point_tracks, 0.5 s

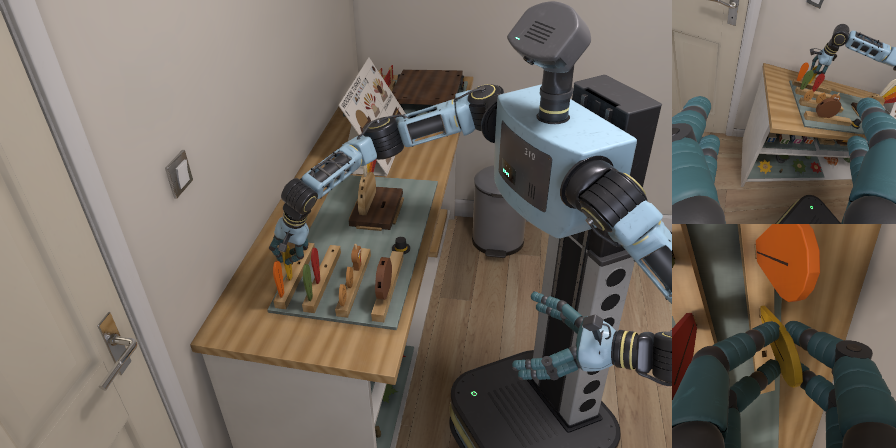R -132 81 1628, -20 67 72, -94 -33 4, 1, tips 19 -10 130, 19 8 131, -19 8 131, -19 -10 130. L 339 192 1056, -81 -4 59, 38 -80 46, 112, tips 19 66 131, 19 -66 131, -19 -66 131, -19 66 131. Base. Camera 1125, -10 -81 -58
0: (292.3, 223.3, 1.542)
1: (289.3, 254.8, 1.627)
2: (281.8, 252.2, 1.628)
3: (0.019, -0.010, 0.130)
4: (0.019, 0.008, 0.131)
5: (-0.019, 0.008, 0.131)
6: (-0.019, -0.010, 0.130)
10: (605.6, 345.7, 0.985)
11: (539.9, 301.5, 1.086)
12: (522.3, 369.4, 1.025)
13: (0.019, 0.066, 0.131)
14: (0.019, -0.066, 0.131)
15: (-0.019, -0.066, 0.131)
16: (-0.019, 0.066, 0.131)
base: (0.000, 0.000, 0.000)

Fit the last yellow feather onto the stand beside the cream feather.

0: (290.9, 208.1, 1.519)
1: (288.1, 240.6, 1.605)
2: (280.9, 238.2, 1.606)
3: (0.019, -0.001, 0.127)
4: (0.019, -0.008, 0.123)
5: (-0.019, -0.005, 0.124)
6: (-0.019, 0.003, 0.124)
10: (605.6, 345.6, 0.985)
11: (539.9, 301.4, 1.086)
12: (522.3, 369.2, 1.026)
